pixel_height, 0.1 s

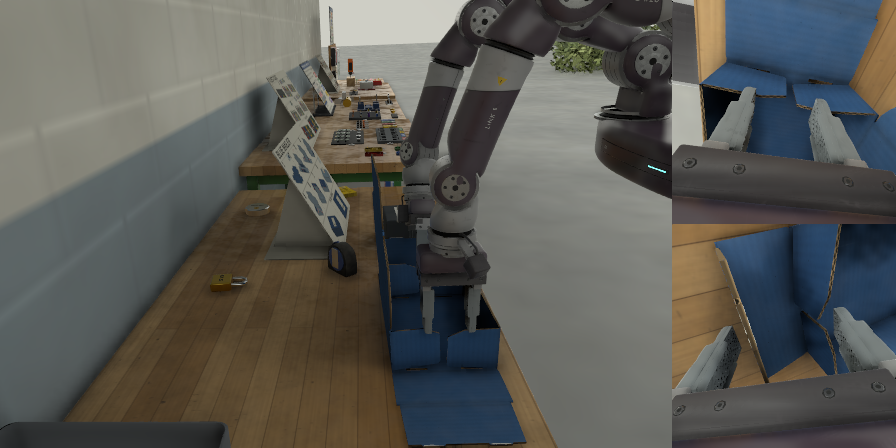R 156 445 991, -3 93 -37, 0 -37 -93, 94. L 157 422 707, 0 100 -1, -100 0 0, 55. Base. Camera 505, -1 34 94, 100 4 0

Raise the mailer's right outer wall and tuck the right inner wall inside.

R418261057498500500500 L447325075500500499501 B500500500
